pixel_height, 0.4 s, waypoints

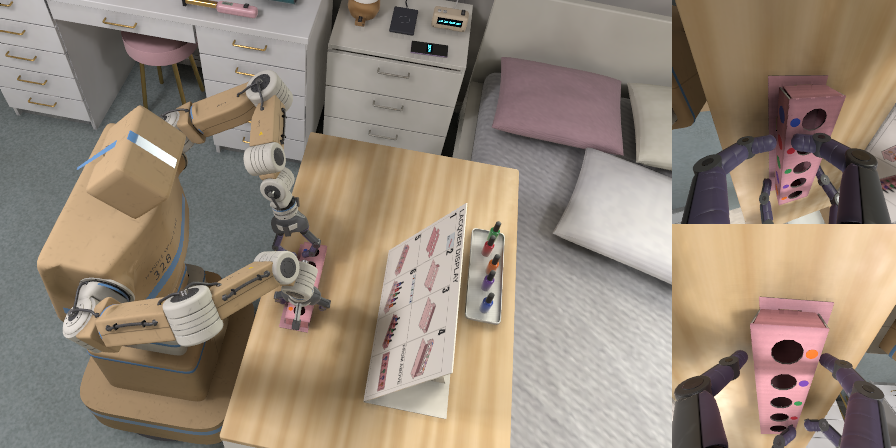R -11 1383 712, 2 97 26, -99 -2 15, 83, tips 0 -50 146, 0 50 147. L -20 1372 840, 24 93 -29, 96 -27 -7, 15, tips 0 16 130, 0 -16 130. Base. Camera 1404, 4 82 57, 100 -5 0

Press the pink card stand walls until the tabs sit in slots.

R301302027500500500505t500498501i500503500 L299256034500500501503t500502502i500500501 B500500500
